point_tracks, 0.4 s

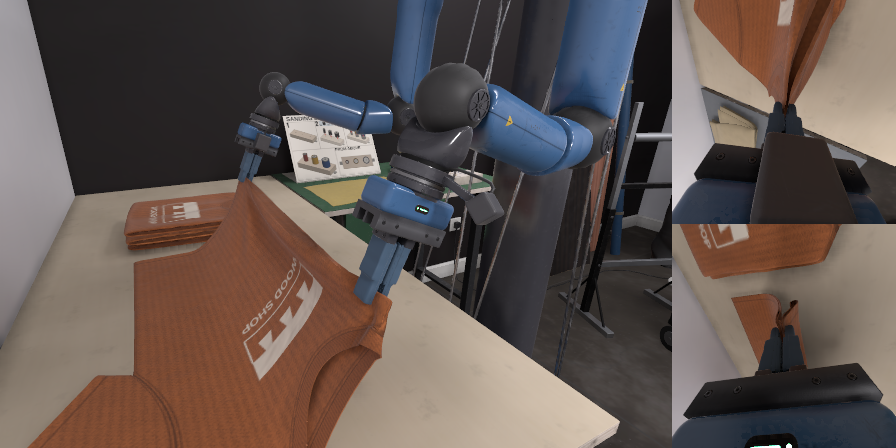R -222 -114 949, -35 92 16, 82 23 52, 7. L 41 76 441, -36 92 16, 82 23 52, 6. Base. Camera 1214, 0 -94 -35
0: (260.4, 129.9, 0.930)
1: (239.5, 175.1, 0.942)
2: (249.6, 178.3, 0.956)
10: (411.2, 191.7, 0.423)
11: (379.2, 291.2, 0.448)
12: (361.4, 287.9, 0.435)
base: (0.000, 0.000, 0.000)

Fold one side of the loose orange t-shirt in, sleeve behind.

0: (273.0, 139.7, 0.951)
1: (250.9, 183.2, 0.961)
2: (260.7, 186.5, 0.975)
10: (431.9, 210.4, 0.444)
11: (397.7, 304.2, 0.468)
12: (381.0, 300.6, 0.454)
